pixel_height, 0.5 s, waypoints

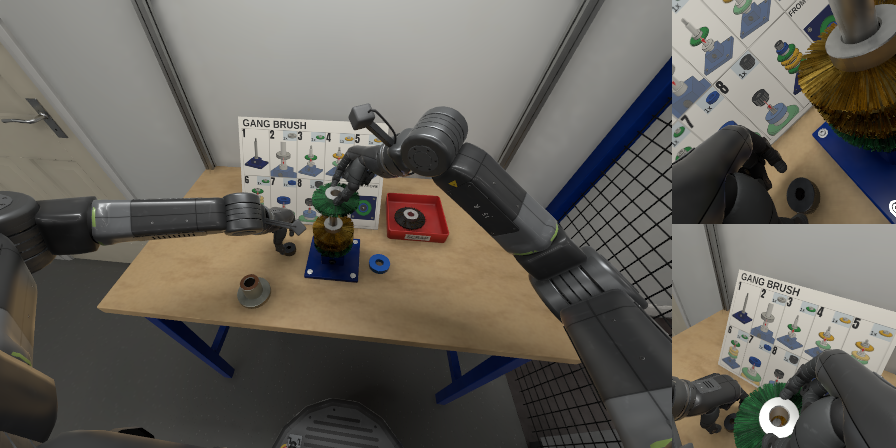R 1 330 402, -54 84 -8, -13 0 99, 23, tips 15 20 124, 15 72 125, 6 45 62, -10 43 56, -22 42 51. L -132 526 431, 0 100 0, -26 0 -96, 30, tips 15 -15 124, 15 -78 125, 7 -44 74, -10 -40 66, -21 -39 59. Base. Head 7 46. Camera 575, 0 73 68, 100 0 0

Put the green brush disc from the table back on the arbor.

R333189241500500500485t504523494i503477493m500500500r500500500l501499501 L286240049500500500501t500500500i500500500m500500500r500500500l500500500 B500500500
